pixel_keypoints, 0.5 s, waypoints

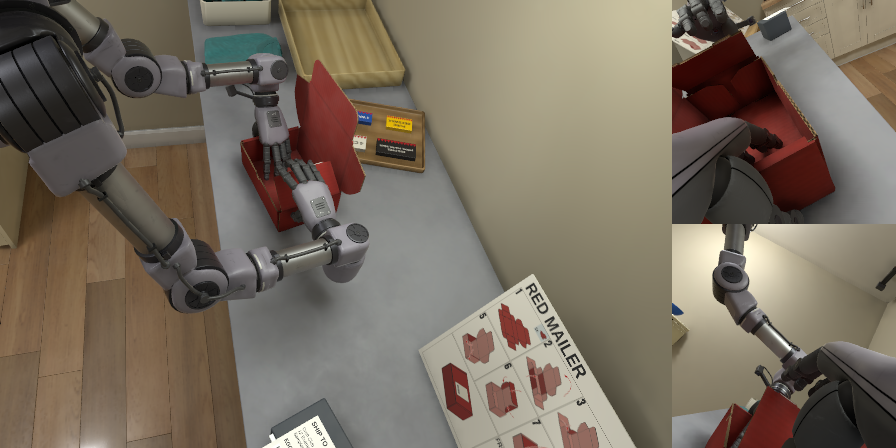R -104 -73 1122, -45 -28 85, -16 -91 -39, 96, tips 15 -12 122, 26 105 124, 5 106 125, -16 107 122, -39 101 104. L -198 -174 1307, -30 60 74, -47 -77 43, 79, tips 14 -29 124, 27 -117 119, 5 -128 119, -18 -121 116, -39 -98 105. Base. Camera 986, 12 -58 -80

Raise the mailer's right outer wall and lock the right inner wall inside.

R474469501457484501447412501t500504500i501500500m500500500r500499500l499501499 L433353502415383500429421504t500499500i500500500m499500500r501503502l500500500 B500500500
